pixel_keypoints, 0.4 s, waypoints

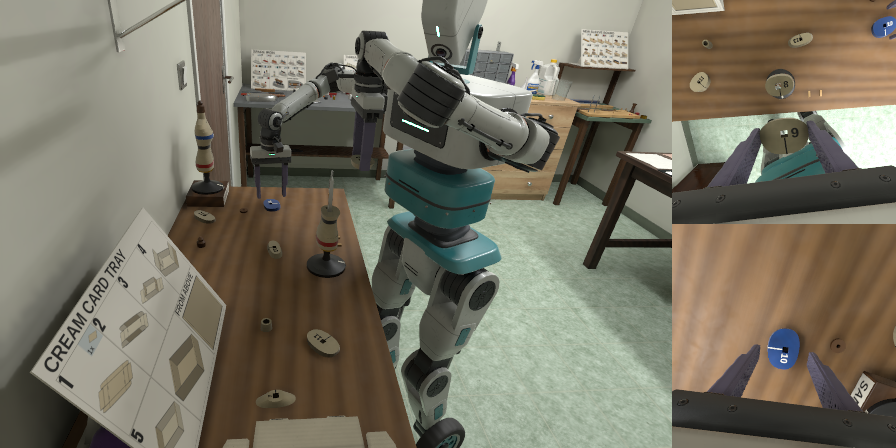R -225 -107 1435, -6 87 49, -95 9 -28, 76. L 62 -161 1021, -7 87 49, -17 -49 85, 73. Base. Camera 667, 7 -87 -48

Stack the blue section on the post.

R434404500 L499335491493398488498416495 B500500500
